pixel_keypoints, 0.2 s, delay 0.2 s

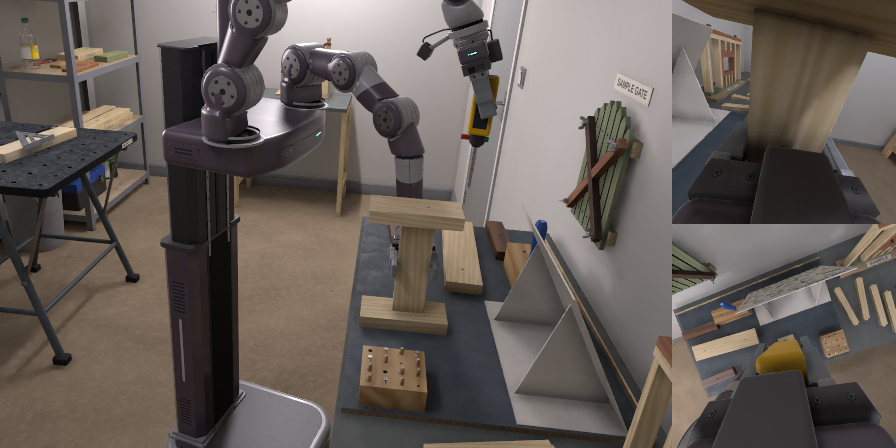R 283 -217 1066, 32 90 30, -25 38 -89, 46. L 165 98 1212, -8 40 -91, -99 -9 5, 74. Base. Camera 1572, 6 -91 -41

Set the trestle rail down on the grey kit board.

R596225450616323441609332449 L576504494564539491605537496 B500500500
